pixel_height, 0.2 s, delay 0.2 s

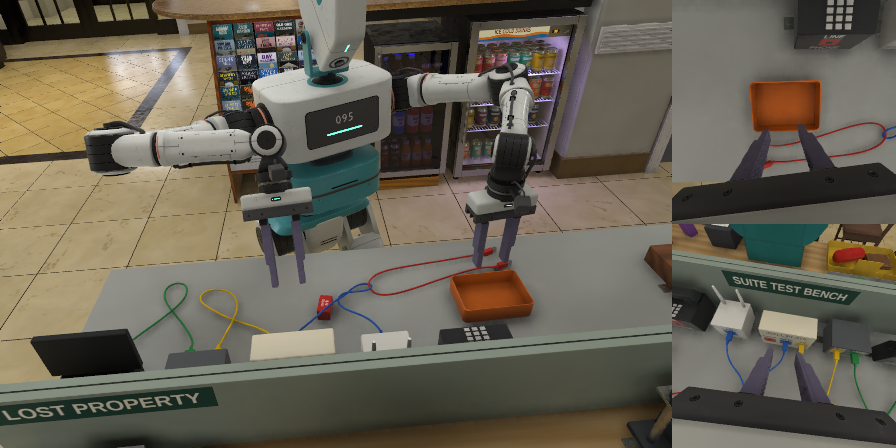R -118 595 653, 10 84 -54, -99 4 -12, 40. L 305 666 776, 0 100 0, -98 0 -21, 51. Base. Camera 762, -3 59 81, 100 5 0

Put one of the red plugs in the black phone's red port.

R332264156519483480500 L497249095500439500493 B500500500
